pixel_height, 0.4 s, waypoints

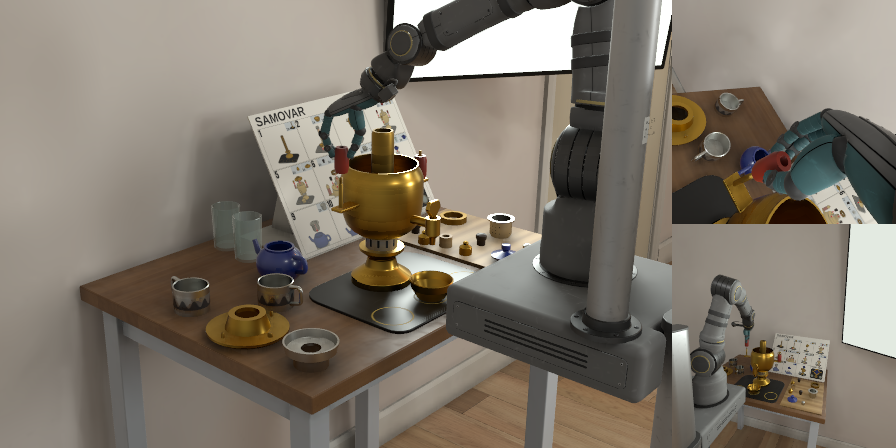R 8 455 1578, -5 100 0, -92 -4 38, 17, tips 12 25 104, 20 54 105, 5 55 105. Base. Camera 730, 0 35 94, 100 1 0

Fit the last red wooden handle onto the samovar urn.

R341155267501500500485t501512496i499493498m500493497 B500500500
